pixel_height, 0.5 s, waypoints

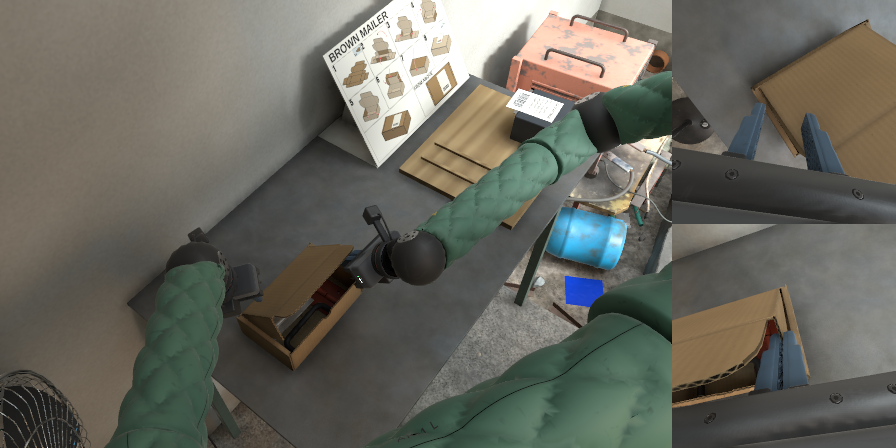R -33 923 632, -58 67 47, 65 4 76, 2. L -214 879 525, 12 93 34, 97 -17 14, 39. Camera 1041, -5 79 61, 100 6 0

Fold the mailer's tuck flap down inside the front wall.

R346259117500500500498 L250278157482537483532
